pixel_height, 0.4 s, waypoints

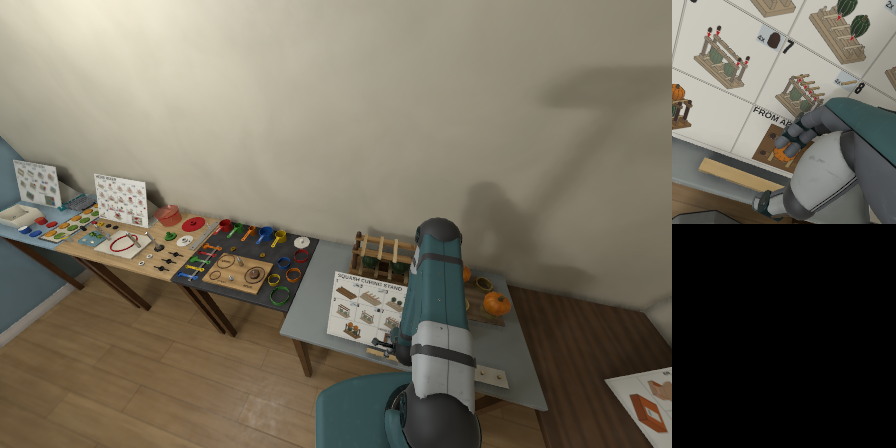R 202 934 309, -23 97 -10, 48 20 85, 52, tips 15 13 125, 23 80 126, 6 80 125. Base. Camera 1033, 0 68 73, 100 0 0

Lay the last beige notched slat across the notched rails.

R385355053540480477501t500500500i500500500m500500500 B500500500
